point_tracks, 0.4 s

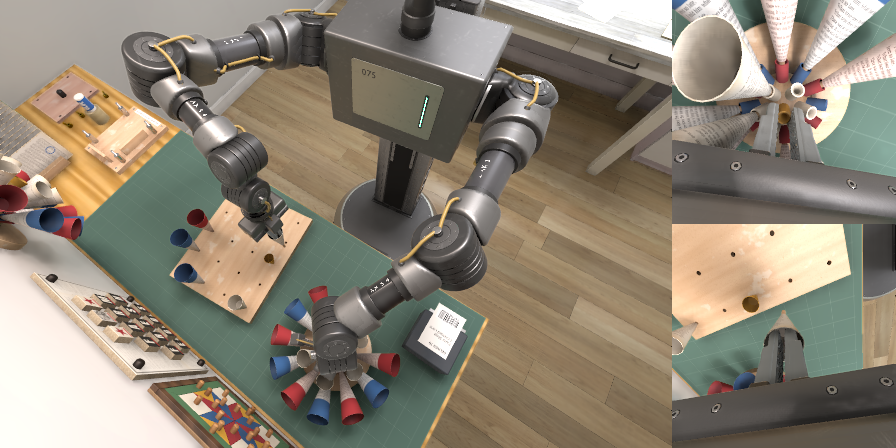R -158 23 813, 11 43 89, 62 -73 28, 5. L -5 316 785, -2 36 93, 48 -82 32, 14. Base. Camera 925, -7 -40 -91
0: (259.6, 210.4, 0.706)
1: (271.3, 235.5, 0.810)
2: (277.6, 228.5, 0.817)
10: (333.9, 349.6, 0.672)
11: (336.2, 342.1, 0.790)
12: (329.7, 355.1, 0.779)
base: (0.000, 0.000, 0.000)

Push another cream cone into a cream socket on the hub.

0: (254.7, 218.0, 0.669)
1: (272.8, 248.1, 0.764)
2: (275.6, 237.9, 0.777)
10: (334.2, 349.5, 0.673)
11: (336.0, 342.9, 0.790)
12: (330.5, 354.0, 0.780)
